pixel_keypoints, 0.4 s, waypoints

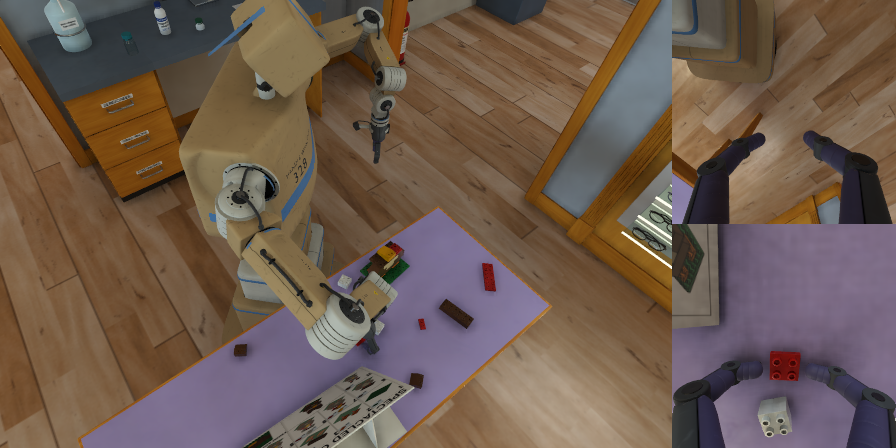R 64 323 1182, -2 60 80, -63 -63 46, 43, tips 0 -30 130, 0 29 131. L 141 -249 1502, -2 60 80, 2 -80 60, 43, tips 0 31 146, 0 -29 147. Base. Camera 1861, 2 -60 -80

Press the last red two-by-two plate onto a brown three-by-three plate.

R525643501527679504515660498t500507500i500491500 L541356500538385502538406498t500500500i500500500
